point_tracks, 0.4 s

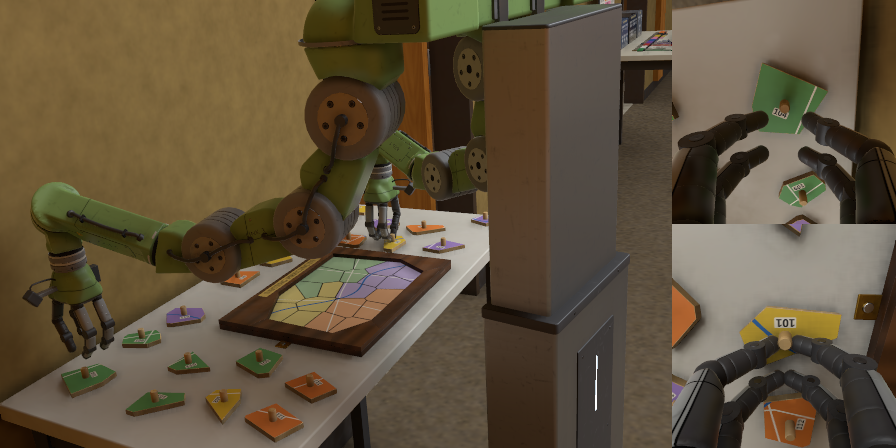R 118 26 1831, 9 94 33, -46 33 -82, 7, tips 18 -10 146, 18 13 146, -18 6 146, -18 -6 146. L -440 212 1330, 10 94 33, -78 -13 61, 29, tips 18 23 146, 18 -22 146, -18 -22 146, -18 22 146. Base. Camera 657, -10 -94 -32
0: (379.7, 186.6, 1.792)
1: (385.5, 231.8, 1.842)
2: (380.9, 235.6, 1.820)
3: (0.018, -0.010, 0.146)
4: (0.018, 0.013, 0.146)
5: (-0.018, 0.006, 0.146)
6: (-0.018, -0.006, 0.146)
10: (72.2, 280.9, 1.291)
11: (78.8, 339.8, 1.345)
12: (94.7, 346.1, 1.315)
13: (0.018, 0.023, 0.146)
14: (0.018, -0.022, 0.146)
15: (-0.018, -0.022, 0.146)
16: (-0.018, 0.022, 0.146)
base: (0.000, 0.000, 0.000)

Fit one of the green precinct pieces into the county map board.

0: (374.3, 170.4, 1.765)
1: (379.8, 217.2, 1.813)
2: (376.3, 219.9, 1.796)
3: (0.018, -0.005, 0.144)
4: (0.018, 0.005, 0.144)
5: (-0.018, -0.001, 0.143)
6: (-0.018, 0.001, 0.143)
10: (73.5, 286.2, 1.294)
11: (79.7, 344.6, 1.349)
12: (96.1, 351.2, 1.318)
14: (0.018, -0.023, 0.146)
15: (-0.018, -0.023, 0.146)
16: (-0.018, 0.023, 0.146)
